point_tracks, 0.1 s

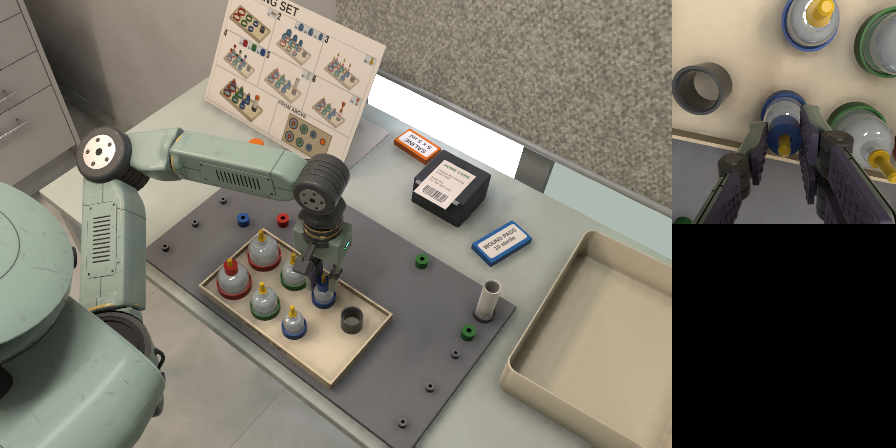R -21 98 1157, 0 64 77, -90 -33 27, 23. Base. Camera 1044, 0 -64 -77
0: (321.9, 235.9, 1.064)
1: (333.8, 282.5, 1.151)
2: (312.1, 273.9, 1.162)
base: (0.000, 0.000, 0.000)

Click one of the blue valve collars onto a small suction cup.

0: (322.0, 239.8, 1.072)
1: (331.3, 284.7, 1.160)
2: (314.6, 278.1, 1.169)
